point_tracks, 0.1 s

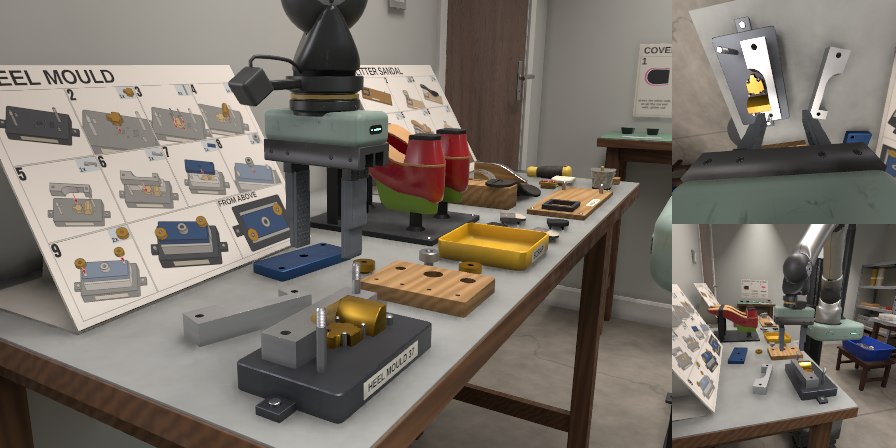R -10 14 599, 0 97 24, -79 -15 59, 52. Camera 1060, -1 -97 -24
0: (323.7, 110.1, 0.571)
1: (354.7, 244.1, 0.578)
2: (295.7, 232.1, 0.621)

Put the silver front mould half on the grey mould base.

0: (260.0, 108.0, 0.574)
1: (289.0, 242.1, 0.578)
2: (241.9, 228.8, 0.628)
